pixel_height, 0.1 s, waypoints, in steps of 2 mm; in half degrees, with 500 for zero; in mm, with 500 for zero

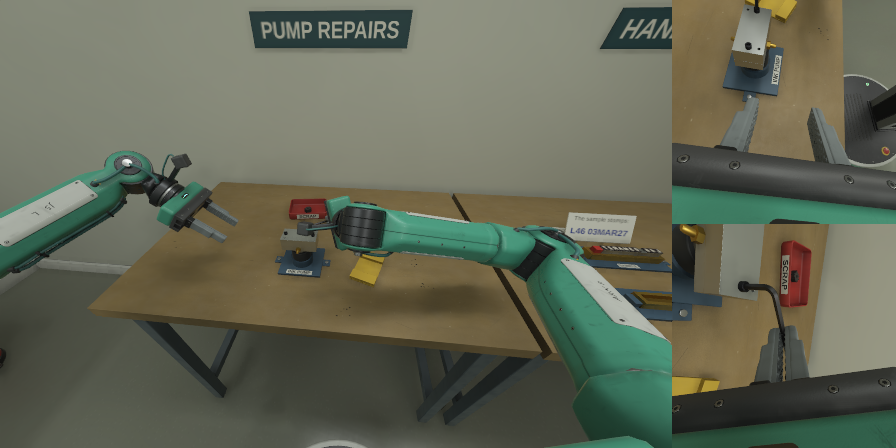R -14 356 467, -29 54 79, -24 -84 48, 4. L -259 339 411, 76 65 -7, -10 1 -99, 50. Camera 1322, 0 62 79, 100 0 0

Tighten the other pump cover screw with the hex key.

R330221483500514500496 L226228492
